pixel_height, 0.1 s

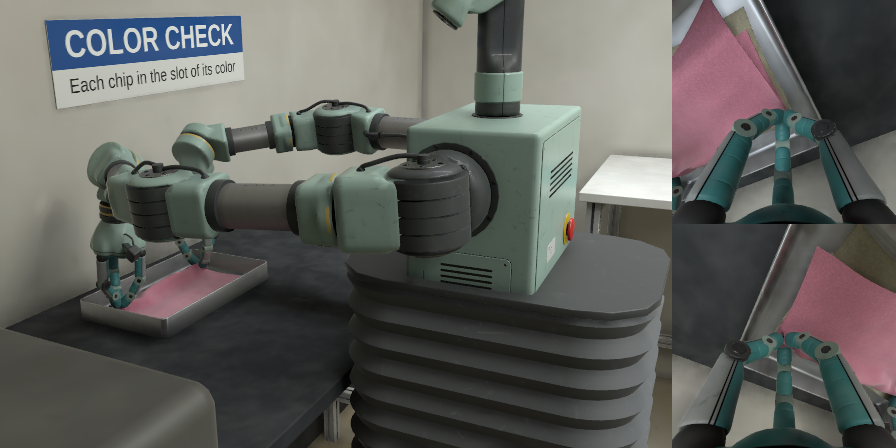R -290 482 1392, -5 100 7, -48 3 -88, 4, tips 0 -9 147, 8 5 148, -9 6 148. L -398 483 1185, -9 100 0, -47 -4 -88, 0, tips 0 6 148, 6 -3 148, -8 -7 148. Base. Camera 522, -1 28 96, 100 2 0

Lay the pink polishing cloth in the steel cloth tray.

R197259036500500500496t500511494i485491491m515491491 L116299035500500501500t500488494i485508491m514510492 B500500500
